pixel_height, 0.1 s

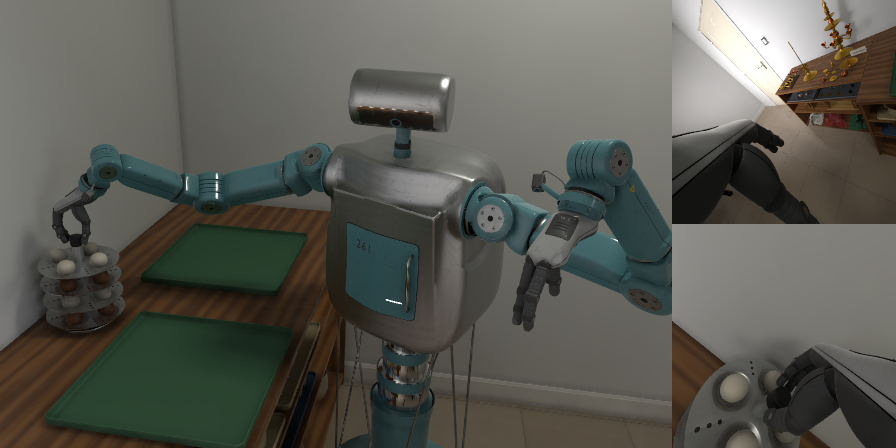R -625 612 1359, 1 100 0, -97 1 23, 35, tips 15 21 124, 21 71 126, 4 72 126. L 307 439 778, 0 100 0, 65 0 76, 96, tips 15 12 123, 21 -106 124, 4 -106 125. Base. Camera 841, 1 38 92, 100 -2 0

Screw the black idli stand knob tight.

R074237230499446500499t500500500i500500500m500500500 L538302402 B500500500
